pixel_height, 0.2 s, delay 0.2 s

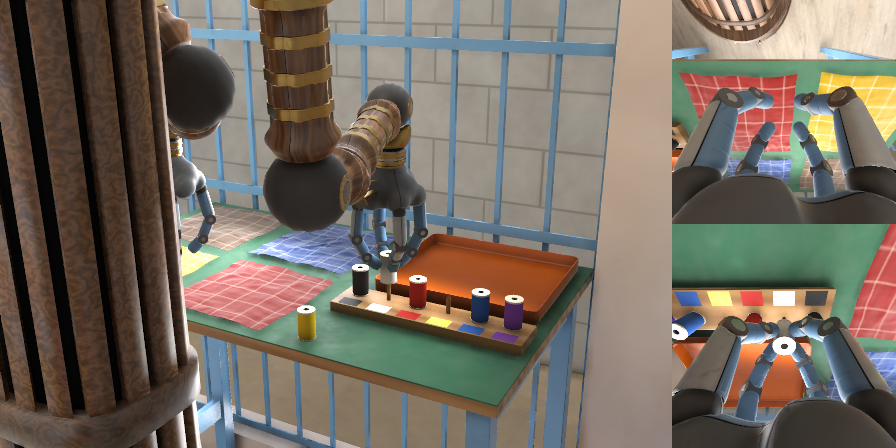R 86 534 1326, 0 100 0, -24 0 97, 26, tips 0 -23 178, 24 -1 178, 1 22 178, -22 0 178. L -320 523 1387, 0 100 0, -97 0 -25, 47, tips 0 33 178, 33 0 179, 0 -33 179, -34 0 179. Base. Camera 618, -1 33 94, 100 2 0

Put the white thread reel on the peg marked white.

R388263072500500500485t500511495i483499491m501484492r516501492 L174245094500500500501t500500500i500500500m500500500r500500500 B500500500
